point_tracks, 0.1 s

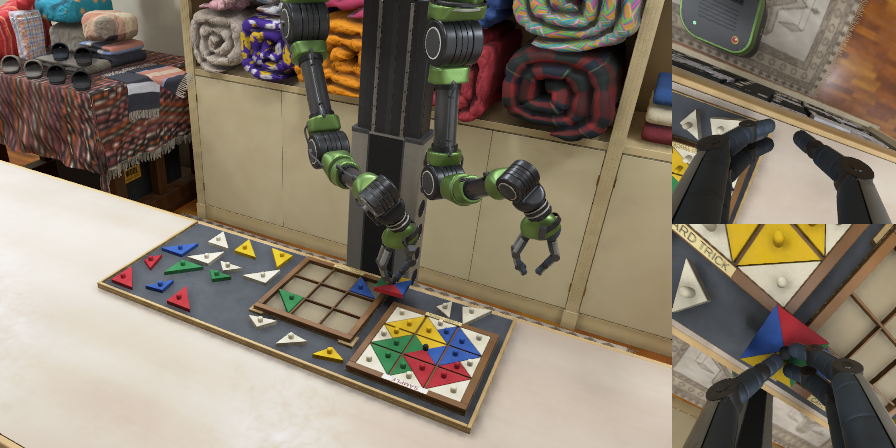R 145 131 1502, -10 89 44, -94 5 -32, 2, tips 0 -9 145, 12 14 147, -12 5 145. L 477 107 1452, -3 88 47, 98 12 -16, 20, tips 0 19 146, 12 -18 146, -12 -18 146. Base. Camera 1809, 3 -88 -48
0: (399.8, 232.7, 1.450)
1: (396.6, 274.6, 1.505)
2: (388.8, 275.3, 1.498)
3: (0.000, -0.009, 0.145)
4: (0.012, 0.014, 0.147)
5: (-0.012, 0.005, 0.145)
10: (540.0, 223.5, 1.395)
11: (539.0, 267.9, 1.449)
12: (522.2, 265.8, 1.455)
13: (0.000, 0.019, 0.146)
14: (0.012, -0.018, 0.146)
15: (-0.012, -0.018, 0.146)
base: (0.000, 0.000, 0.000)

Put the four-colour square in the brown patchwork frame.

0: (369.4, 228.9, 1.448)
1: (364.1, 271.5, 1.501)
2: (356.6, 271.5, 1.495)
3: (0.000, -0.005, 0.143)
4: (0.012, 0.007, 0.145)
5: (-0.012, 0.006, 0.145)
10: (539.9, 223.7, 1.395)
11: (539.0, 268.1, 1.449)
12: (522.0, 266.0, 1.455)
13: (0.000, 0.018, 0.145)
14: (0.012, -0.019, 0.146)
15: (-0.012, -0.019, 0.146)
